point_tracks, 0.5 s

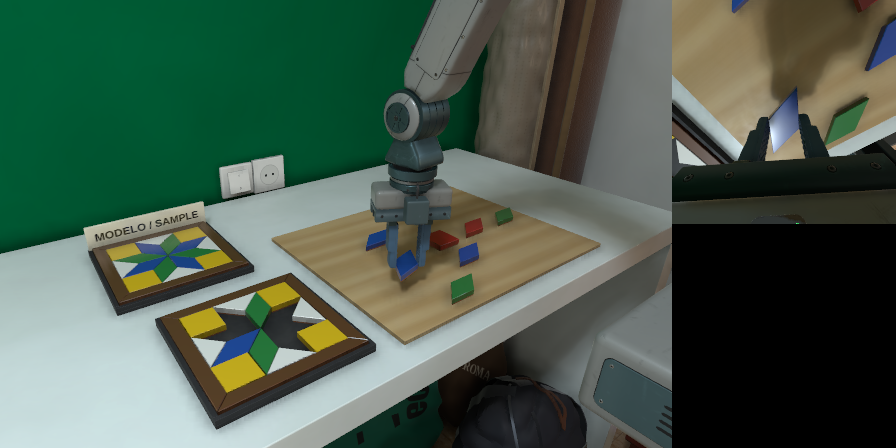R 110 53 738, 0 91 42, 100 -4 9, 34. Base. Camera 418, 0 -91 -42
0: (410.4, 184.3, 0.687)
1: (388.3, 257.7, 0.735)
2: (422.4, 255.9, 0.740)
base: (0.000, 0.000, 0.000)

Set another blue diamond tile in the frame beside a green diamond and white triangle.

0: (367.0, 198.7, 0.637)
1: (352.6, 281.7, 0.673)
2: (377.2, 268.9, 0.704)
